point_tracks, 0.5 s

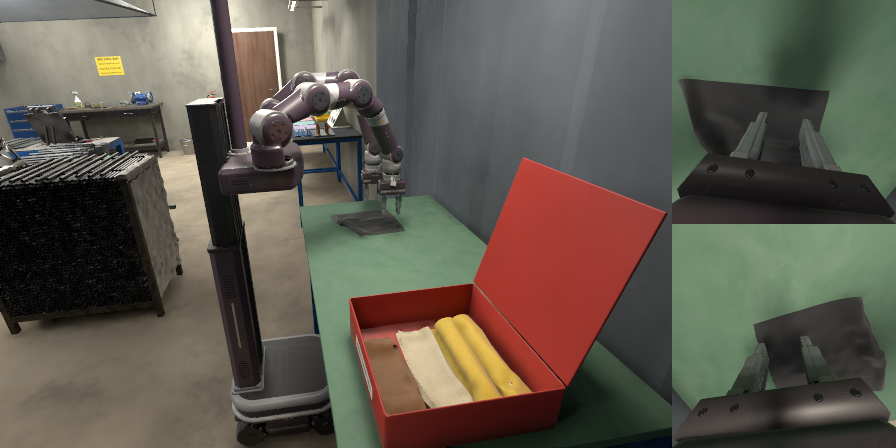R 214 -52 1475, 3 92 39, -99 7 -10, 46. L 159 -112 1640, 3 92 39, 99 -7 10, 46. Base. Camera 631, -4 -92 -40
0: (390.6, 180.0, 1.428)
1: (398.1, 209.1, 1.478)
2: (381.5, 210.3, 1.472)
10: (372.2, 170.2, 1.593)
11: (379.2, 196.7, 1.643)
12: (364.4, 197.7, 1.637)
base: (0.000, 0.000, 0.000)

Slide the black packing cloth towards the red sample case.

0: (398.5, 187.4, 1.464)
1: (405.8, 215.4, 1.515)
2: (389.6, 216.8, 1.509)
10: (385.8, 175.9, 1.617)
11: (392.6, 201.7, 1.667)
12: (378.0, 202.9, 1.661)
